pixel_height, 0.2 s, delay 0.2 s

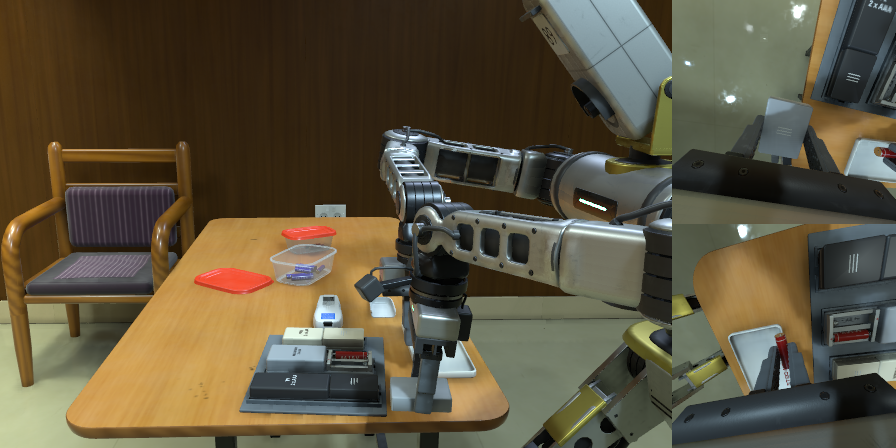R 123 380 856, 0 100 0, -100 0 -4, 13. L 106 375 683, -10 99 1, 5 0 100, 53. Base. Camera 438, 0 23 97, 100 0 0

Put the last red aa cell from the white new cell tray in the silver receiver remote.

R391331070500582501495 L420388064500500500490 B500500500
